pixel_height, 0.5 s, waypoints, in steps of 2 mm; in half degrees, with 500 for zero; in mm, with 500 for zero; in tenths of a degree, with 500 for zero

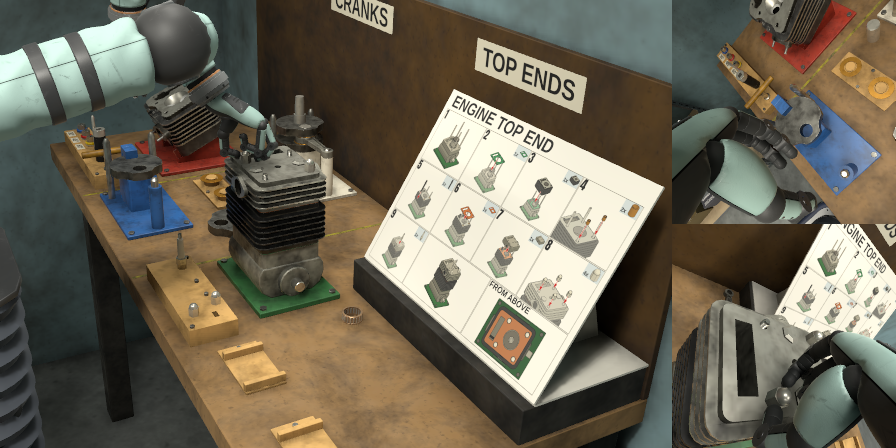R -128 485 1207, 0 100 0, 98 0 -22, 12, tips 15 21 89, 15 55 91, 6 36 56. L -329 430 1403, 19 91 -38, 42 -42 -80, 32, tips 13 -16 105, 20 -61 105, 5 -62 105. Base. Camera 1477, 1 44 90, 100 -2 0

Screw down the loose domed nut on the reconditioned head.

R247162495500417501499t499501501i500502500m500500505 L141087523500500500501t500500500i500500500m500500500 B500500500
